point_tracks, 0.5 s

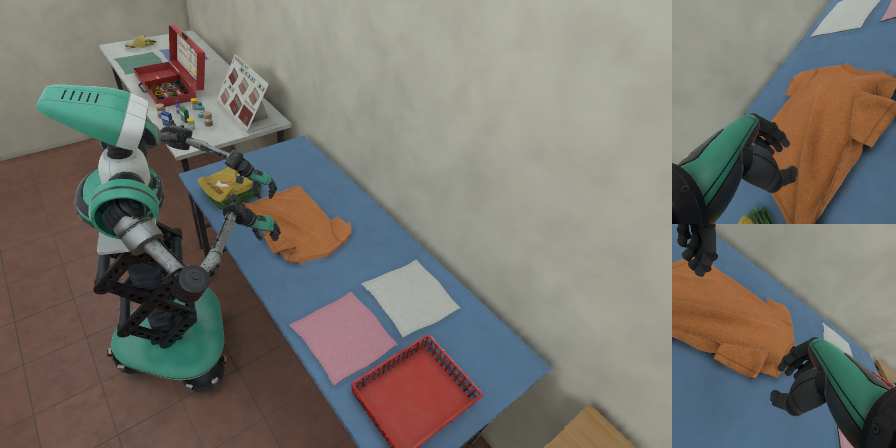R -278 48 1709, -3 70 72, 91 -29 31, 31, tips 15 24 125, 21 70 126, 4 70 126, -13 70 122, -28 72 110. L -311 -123 1880, -2 70 71, -99 9 -13, 31, tips 15 -24 124, 21 -70 125, 4 -70 125, -13 -70 121, -28 -73 109. Base. Camera 1395, 7 -71 -70
0: (262.1, 213.5, 1.623)
1: (258.9, 237.0, 1.701)
2: (271.1, 233.2, 1.717)
3: (0.015, 0.024, 0.125)
4: (0.021, 0.070, 0.126)
5: (0.004, 0.070, 0.126)
6: (-0.013, 0.070, 0.122)
7: (-0.028, 0.072, 0.110)
10: (261.1, 173.3, 1.795)
11: (257.9, 195.4, 1.877)
12: (269.6, 194.4, 1.883)
13: (0.015, -0.024, 0.124)
14: (0.021, -0.070, 0.125)
15: (0.004, -0.070, 0.125)
16: (-0.013, -0.070, 0.121)
17: (-0.028, -0.073, 0.109)
base: (0.000, 0.000, 0.000)

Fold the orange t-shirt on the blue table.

0: (262.5, 213.7, 1.625)
1: (259.2, 237.2, 1.703)
2: (271.4, 233.4, 1.718)
4: (0.021, 0.069, 0.126)
5: (0.004, 0.071, 0.126)
7: (-0.027, 0.073, 0.110)
10: (261.4, 173.4, 1.795)
11: (258.1, 195.5, 1.877)
12: (270.0, 194.5, 1.884)
14: (0.021, -0.070, 0.126)
base: (-0.011, -0.094, 0.247)
